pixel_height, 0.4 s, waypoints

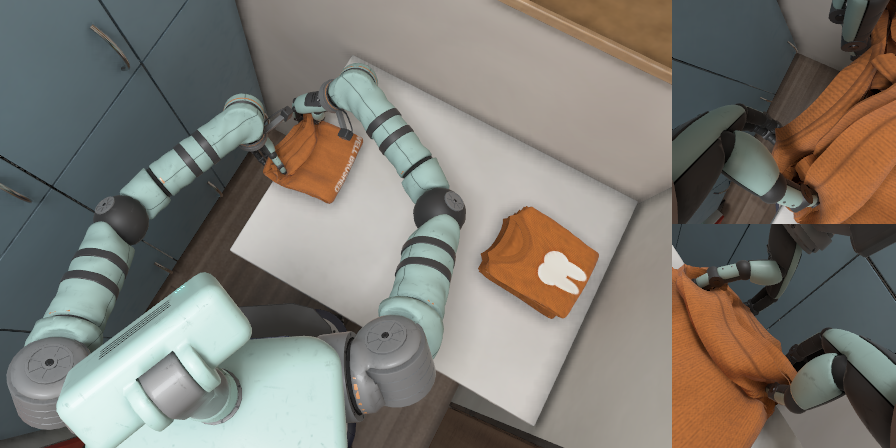R -59 1118 502, 0 100 0, -97 0 24, 4, tips 14 31 103, 19 47 105, 4 47 104. L -136 1147 410, 46 76 -47, 53 -65 -54, 65, tips 13 -1 104, 18 -78 105, 3 -78 105. Base. Camera 1146, 0 97 23, 100 0 0

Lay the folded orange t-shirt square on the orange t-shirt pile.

R308120028500500500496t500514495i498488495m500495498 L274164000495500495501t500501500i500500500m500500500 B500500500
